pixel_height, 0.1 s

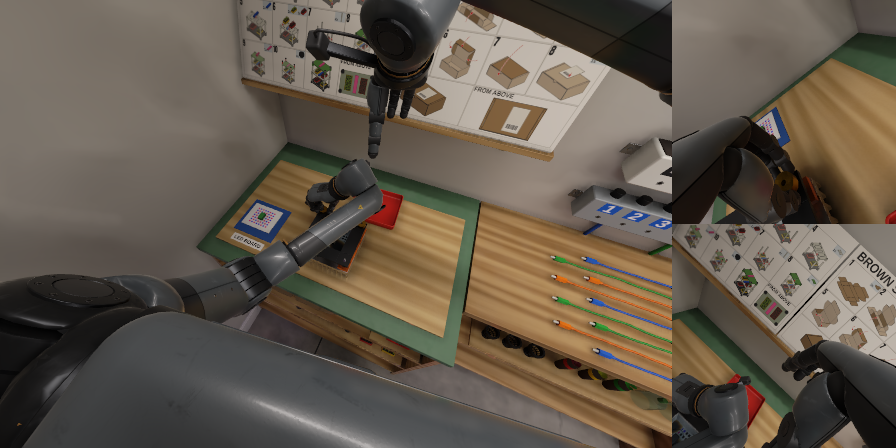R 77 260 378, 0 100 0, 27 0 96, 96, tips 17 -13 122, 29 106 123, 6 107 125, -18 107 121. L -39 613 474, 1 100 0, 93 -1 -36, 18, tips 16 -29 123, 25 -63 124, 6 -64 124, -14 -43 56. Base. Head 16 56. Camera 714, 0 83 56, 100 0 0

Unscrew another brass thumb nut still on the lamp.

R379127454 L322207102500501500486t500498499i500501499m500501500r500500500 B500500500
